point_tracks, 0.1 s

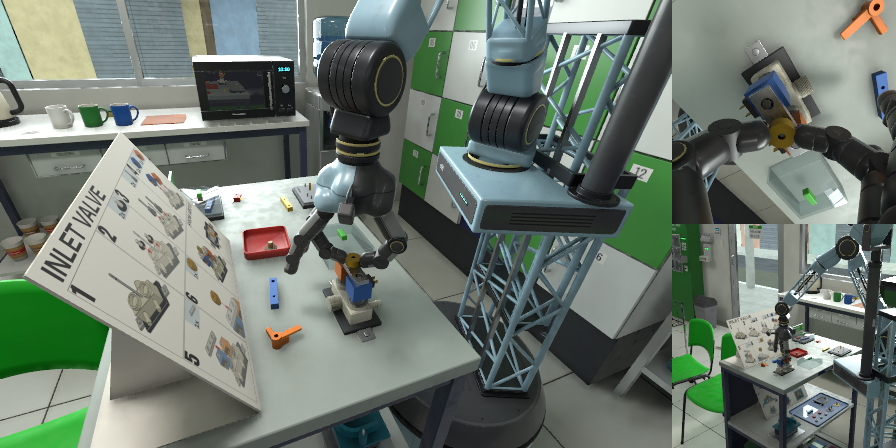R 26 62 542, -2 86 51, -97 -13 19, 19, tips 0 -24 158, 30 94 177, 0 18 160, -30 95 176. Camera 427, 2 -86 -50
0: (354.6, 194.1, 0.482)
1: (362.9, 262.5, 0.538)
2: (339.5, 258.8, 0.546)
3: (0.000, -0.024, 0.158)
4: (0.030, 0.094, 0.177)
5: (0.000, 0.018, 0.160)
6: (-0.030, 0.095, 0.176)

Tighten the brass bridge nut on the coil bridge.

0: (355.4, 193.6, 0.481)
1: (357.6, 262.8, 0.536)
2: (345.2, 257.3, 0.548)
3: (0.000, -0.018, 0.155)
5: (0.000, 0.010, 0.156)
